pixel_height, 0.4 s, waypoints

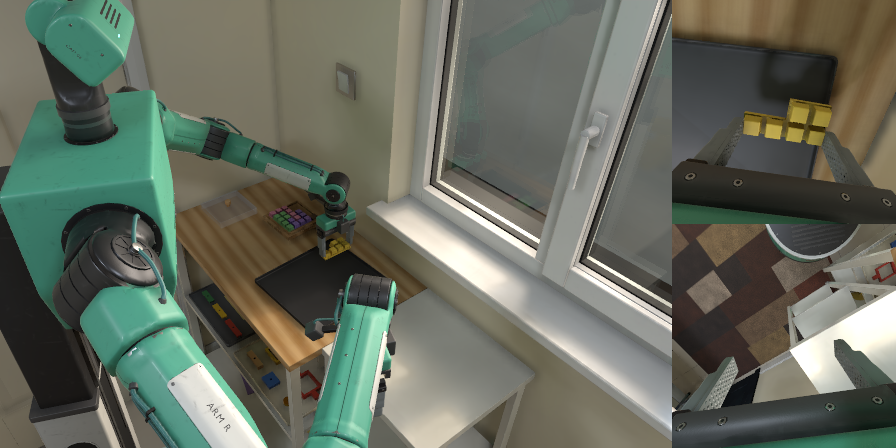R 53 835 638, 0 100 0, -25 0 97, 110. L -1 1067 1310, 0 100 0, 80 0 59, 89. Base. Camera 1129, 0 60 80, 100 0 0

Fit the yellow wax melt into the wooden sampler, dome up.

R365381294500500500500 L323224078500439500496 B500500500
